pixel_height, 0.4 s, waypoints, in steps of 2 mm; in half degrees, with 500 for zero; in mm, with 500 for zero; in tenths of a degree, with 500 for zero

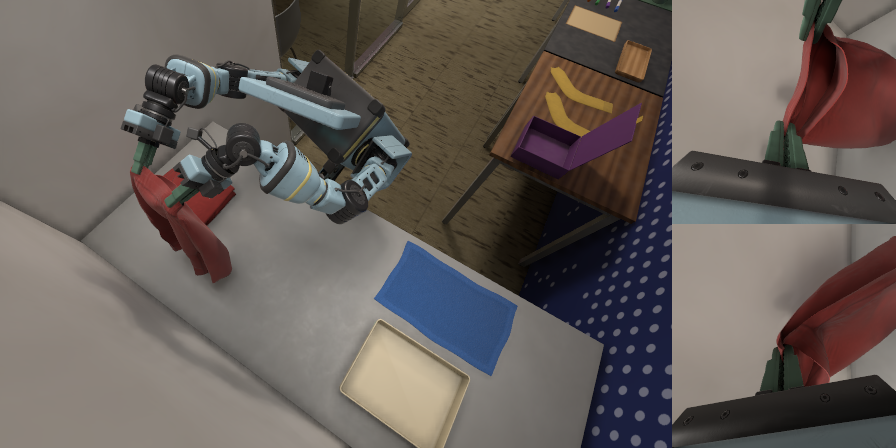R -439 610 421, -32 45 -83, 32 88 35, 3. L -337 601 332, -79 45 -42, 32 88 35, 4. Base. Camera 1907, 3 90 43, 100 -4 0

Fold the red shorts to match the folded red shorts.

R139169648501501499501 L173200653501500499496 B537516442
